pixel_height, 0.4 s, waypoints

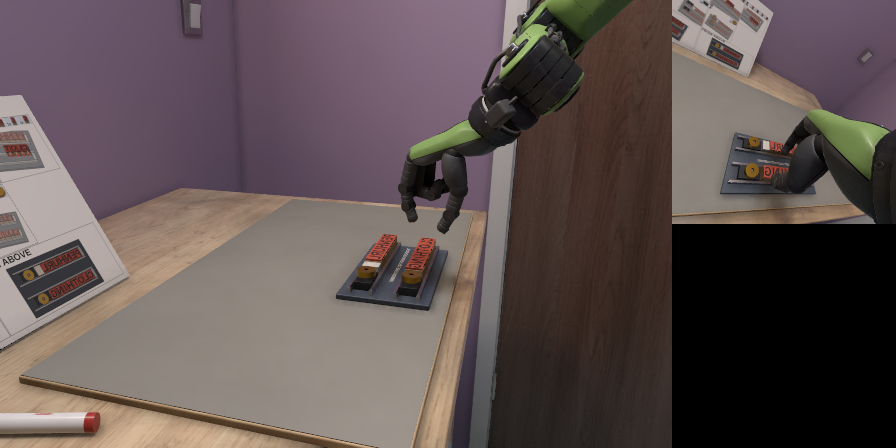R 121 204 704, -8 99 6, -75 -10 65, 18, tips 15 24 125, 15 70 125, 6 43 73, -10 40 66. Base. Camera 320, 0 29 96, 100 0 0

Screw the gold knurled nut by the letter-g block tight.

R454187152503500505499t500500500i500499500m500500500r500500499 B500500500
